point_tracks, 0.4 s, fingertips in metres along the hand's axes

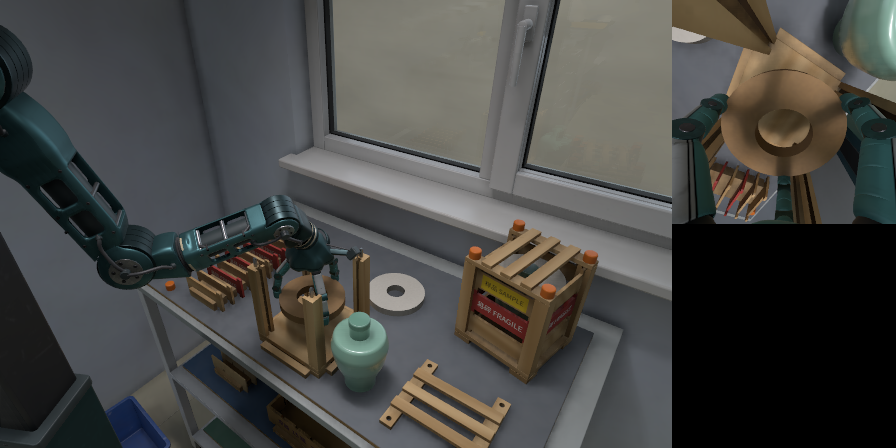R -51 155 970, 3 85 53, -63 42 -65, 137, tips 0 -76 153, 67 39 153, -66 38 153. Base. Camera 775, -4 -85 -53
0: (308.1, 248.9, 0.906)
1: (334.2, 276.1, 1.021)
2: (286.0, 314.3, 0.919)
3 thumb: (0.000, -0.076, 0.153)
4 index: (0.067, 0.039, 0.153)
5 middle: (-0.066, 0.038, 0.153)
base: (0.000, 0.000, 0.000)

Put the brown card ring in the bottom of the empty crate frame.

0: (309.8, 275.0, 0.942)
1: (333.2, 299.8, 1.051)
2: (291.4, 335.6, 0.959)
3 thumb: (0.000, -0.066, 0.155)
4 index: (0.050, 0.030, 0.156)
5 middle: (-0.049, 0.030, 0.156)
